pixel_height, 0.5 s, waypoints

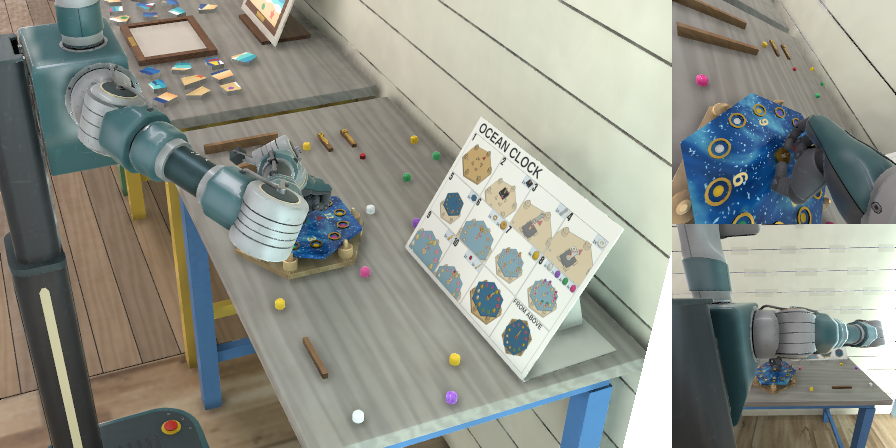R -66 1004 1532, 1 100 -1, 48 1 88, 10, tips 17 29 106, 18 64 108, 7 45 63, -10 43 55, -22 42 51. Base. Camera 1049, 0 55 83, 100 0 0

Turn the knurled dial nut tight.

R300221044500618499490t501507497i501489495m500500500r500500500l501500501 B500501500
